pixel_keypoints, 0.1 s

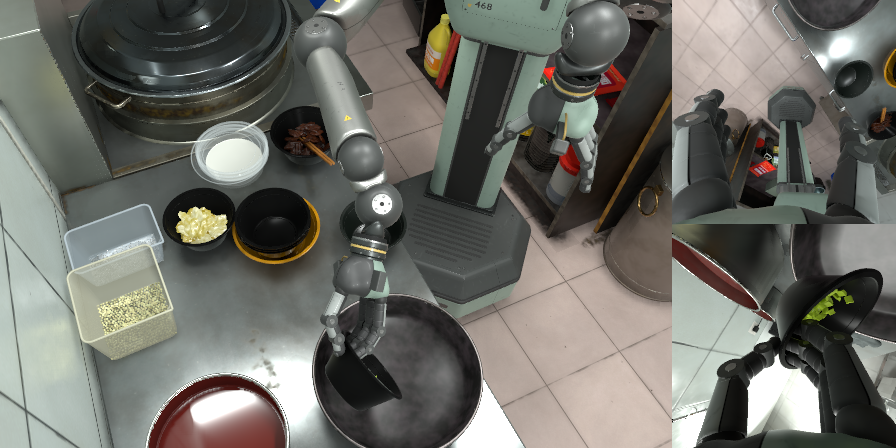R 16 196 925, -23 97 -3, 84 21 49, 0, tips 0 -10 145, 23 10 147, 0 6 145, -23 9 147. L 320 -100 902, 0 58 82, -93 -30 21, 126, tips 0 76 145, 23 -74 147, 0 -74 147, -23 -74 147. Camera 1067, 0 -58 -82

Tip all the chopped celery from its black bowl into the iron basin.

R538565503512671494522674496t500512495i500489495m500495498r500491496 L726318500656385500749423500
